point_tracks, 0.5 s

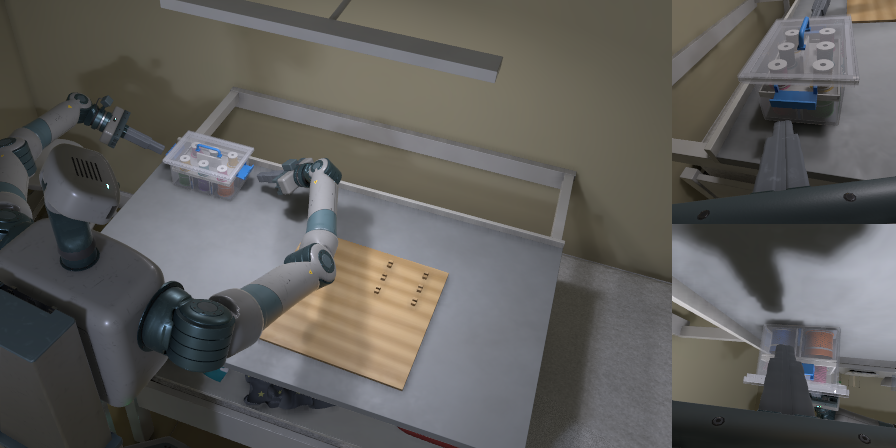R -213 -136 2105, -71 -2 70, -60 53 -60, 0. L -531 -226 2179, 84 42 34, -5 69 -73, 0. Base. Camera 1431, 4 -72 -69
0: (289.3, 175.1, 2.021)
1: (264.0, 174.5, 2.111)
2: (259.4, 177.9, 2.099)
10: (121.0, 129.2, 2.138)
11: (157.7, 149.9, 2.171)
12: (159.3, 145.8, 2.186)
base: (0.000, 0.000, 0.000)

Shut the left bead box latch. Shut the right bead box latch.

0: (289.4, 175.2, 2.019)
1: (264.1, 174.6, 2.109)
2: (259.5, 178.0, 2.096)
10: (120.9, 129.2, 2.136)
11: (157.7, 149.9, 2.170)
12: (159.2, 145.8, 2.184)
